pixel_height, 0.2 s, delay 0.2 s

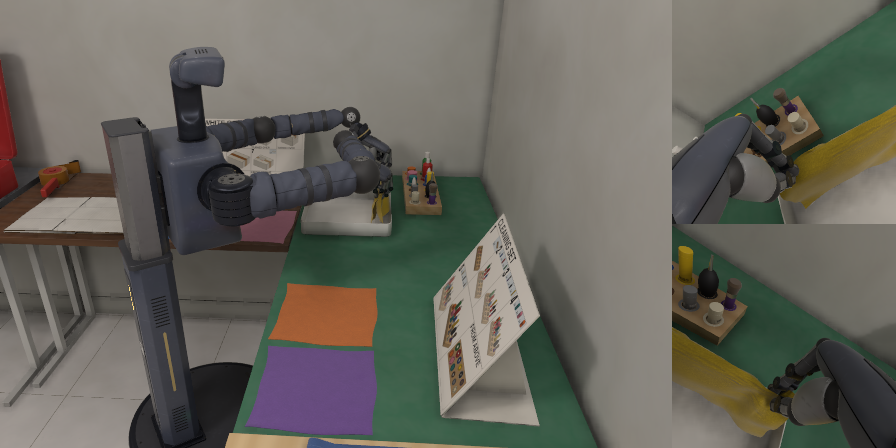R 139 709 1630, 5 99 13, 100 -4 -9, 0, tips 14 37 126, 25 49 125, 7 53 126, -10 43 56, -22 42 50. L 153 708 1821, 2 99 -14, -100 3 8, 0, tips 13 -41 124, 22 -45 124, 6 -53 126, -10 -43 56, -22 -42 51. Base. Camera 842, 0 45 89, 100 1 0

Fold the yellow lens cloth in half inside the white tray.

R375198115501499499500t502524491i496491496m499490495r500500500l500500500 L375176115500500499500t504482493i499506497m500509496r500500500l501501500
